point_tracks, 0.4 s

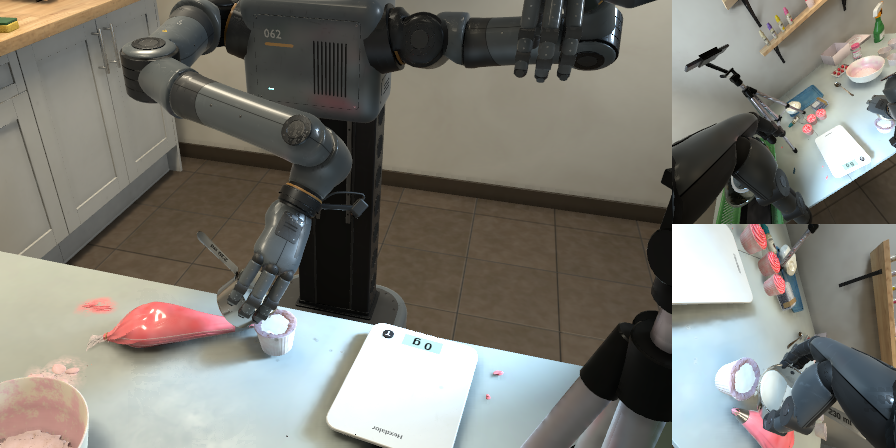R -114 101 880, -52 69 51, -10 54 -83, 69, tips 17 5 123, 27 89 125, 6 92 125, -16 84 121. L 242 -211 729, 0 84 55, 28 -52 81, 96, tips 17 13 122, 29 -106 123, 6 -107 125, -18 -107 121. Camera 670, 0 -84 -54
0: (297.2, 236.5, 0.819)
1: (264.1, 272.8, 0.917)
2: (251.7, 311.2, 0.843)
3: (0.017, 0.005, 0.123)
4: (0.027, 0.089, 0.125)
5: (0.006, 0.092, 0.125)
6: (-0.016, 0.084, 0.121)
10: (551.8, -55.7, 0.663)
11: (532.4, 38.3, 0.776)
12: (531.5, 65.7, 0.682)
13: (0.017, 0.013, 0.122)
14: (0.029, -0.106, 0.123)
15: (0.006, -0.107, 0.125)
16: (-0.018, -0.107, 0.121)

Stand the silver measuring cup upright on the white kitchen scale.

0: (286.7, 226.3, 0.813)
1: (264.2, 272.3, 0.907)
2: (253.9, 303.7, 0.846)
3: (0.019, 0.035, 0.120)
4: (0.027, 0.073, 0.125)
5: (0.006, 0.081, 0.124)
6: (-0.016, 0.082, 0.121)
10: (551.8, -56.0, 0.664)
11: (532.4, 38.1, 0.776)
12: (531.4, 65.5, 0.682)
